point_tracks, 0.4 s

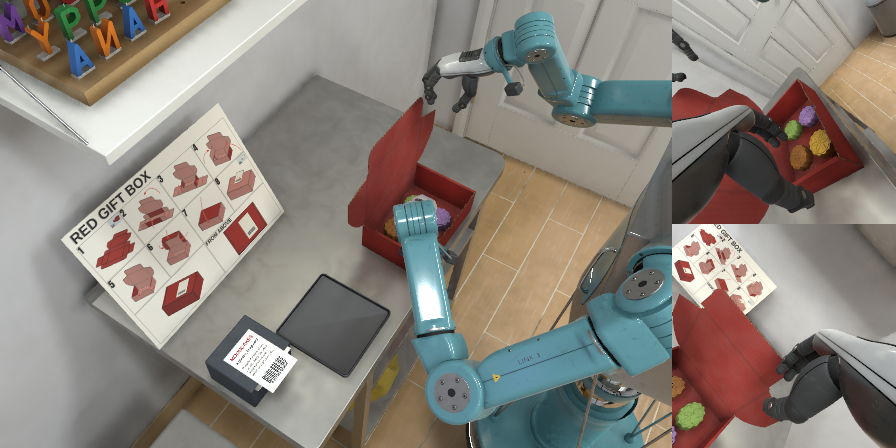R 217 -244 1213, -14 55 82, -91 -39 11, 36, tips 15 21 124, 21 72 125, 4 72 126. L 152 18 1233, -18 48 86, -40 76 -52, 75, tips 15 -2 125, 21 -91 126, 4 -92 126. Base. Camera 1116, 0 -60 -80
0: (462.1, 54.1, 1.114)
1: (456.6, 106.1, 1.210)
2: (430.6, 95.8, 1.216)
3: (0.015, 0.021, 0.124)
4: (0.021, 0.072, 0.125)
5: (0.004, 0.072, 0.126)
10: (428.5, 201.4, 1.130)
11: (402.0, 249.9, 1.208)
12: (417.5, 214.3, 1.257)
13: (0.015, -0.002, 0.125)
14: (0.021, -0.091, 0.126)
15: (0.004, -0.092, 0.126)
base: (0.000, 0.000, 0.000)

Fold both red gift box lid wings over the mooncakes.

0: (422.8, 57.4, 1.080)
1: (420.3, 111.3, 1.174)
2: (395.4, 98.6, 1.185)
10: (420.4, 234.0, 1.060)
11: (385.4, 277.1, 1.143)
12: (397.8, 234.8, 1.186)
14: (0.021, -0.090, 0.126)
15: (0.004, -0.091, 0.126)
